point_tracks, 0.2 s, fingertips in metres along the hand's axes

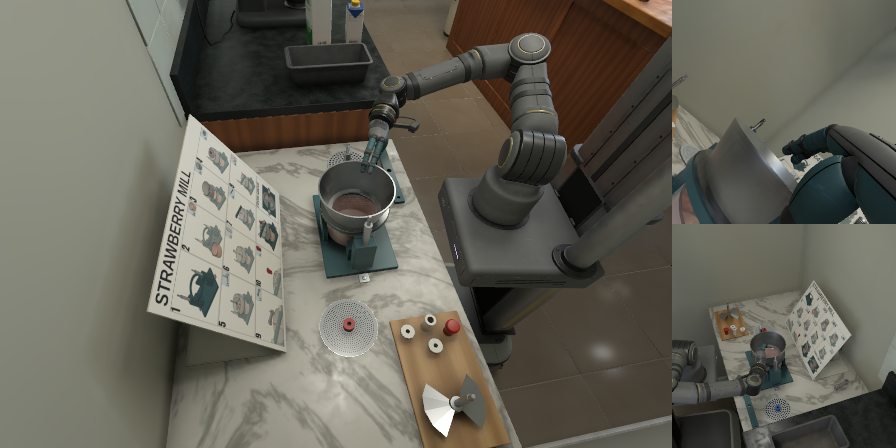R 77 -126 735, -28 93 22, -22 16 -96, 81, tips 13 -10 103, 20 89 104, 5 90 105. Base. Camera 666, 3 -60 -80
0: (385.2, 114.6, 0.709)
1: (371.2, 167.8, 0.784)
2: (365.9, 167.8, 0.687)
3 thumb: (0.013, -0.010, 0.103)
4 index: (0.020, 0.089, 0.104)
5 middle: (0.005, 0.090, 0.105)
base: (0.000, 0.000, 0.000)

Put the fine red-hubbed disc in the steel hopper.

0: (387.6, 101.3, 0.683)
1: (372.8, 157.6, 0.758)
2: (367.6, 156.2, 0.661)
3 thumb: (0.013, -0.010, 0.104)
5 middle: (0.006, 0.090, 0.106)
